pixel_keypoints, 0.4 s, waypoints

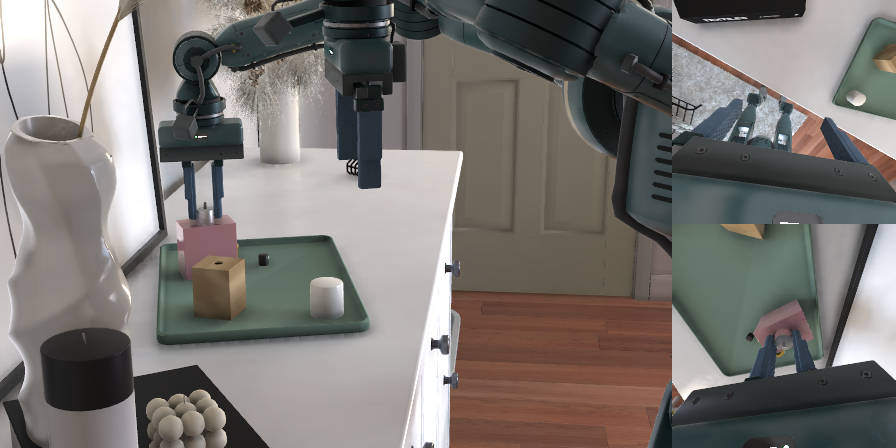R -178 -21 1528, 2 95 30, -99 5 -11, 23. L 21 -62 1089, 2 96 28, -16 -28 95, 110. Base. Camera 1467, -2 -96 -28

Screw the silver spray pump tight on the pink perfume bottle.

R364357501377485500363484503 L520219500 B500500500
